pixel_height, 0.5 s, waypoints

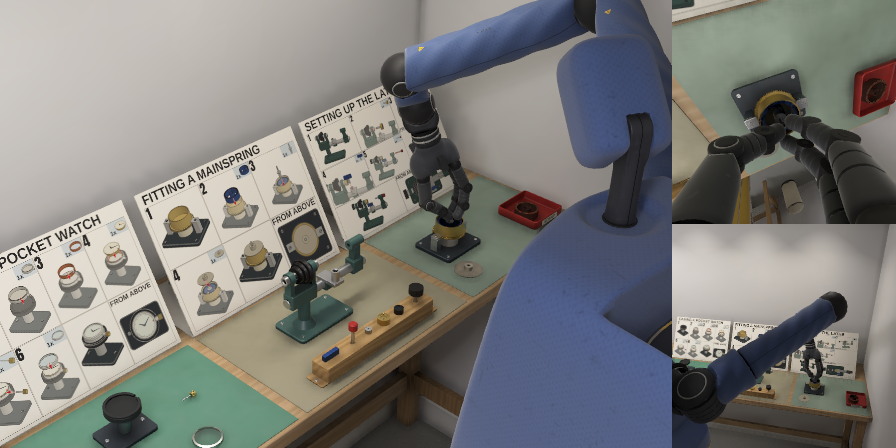R 256 1174 1962, 33 94 -3, 85 -28 44, 0, tips 0 -9 177, 15 10 178, -15 6 178. Base. Camera 1269, 0 52 85, 100 0 0

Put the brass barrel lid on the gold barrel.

R450210094500500500512t500491500i500507500m500510500 B500500500
